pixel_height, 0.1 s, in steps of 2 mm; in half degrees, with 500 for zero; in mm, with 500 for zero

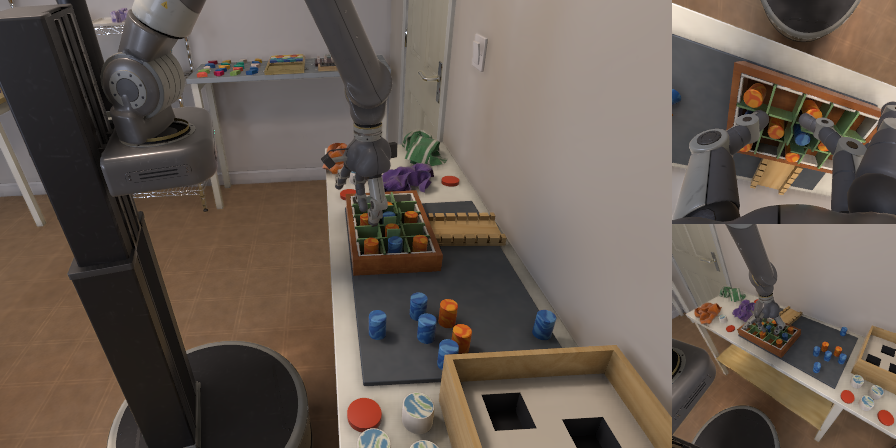R 54 508 872, 0 100 0, -30 0 95, 41, tips 0 -33 176, 30 123 158, 0 31 178, -30 124 158. Camera 1453, -2 53 85, 100 4 0

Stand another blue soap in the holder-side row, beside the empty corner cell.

R369221473500500500500t500500500i500501500m500500500r500501499
